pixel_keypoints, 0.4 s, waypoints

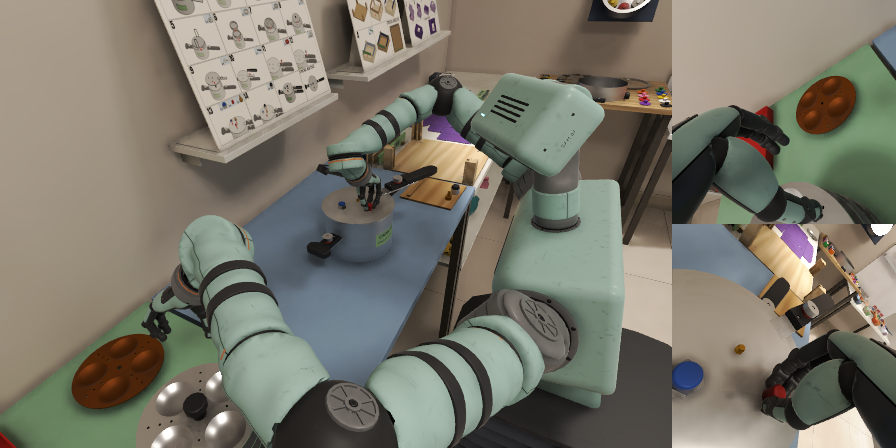R 87 -50 1012, 6 83 56, 68 -45 58, 7, tips 12 28 104, 20 47 105, 4 48 105. L -236 170 609, 5 83 56, 99 1 -11, 59, tips 12 -4 104, 18 -75 105, 3 -76 105. Base. Camera 685, -5 -83 -56

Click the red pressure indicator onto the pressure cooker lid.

R531407499530472501534467497t501509498i498496499m501496499 L328572500377660499326656500t500500500i500500500m500500500 B500500500
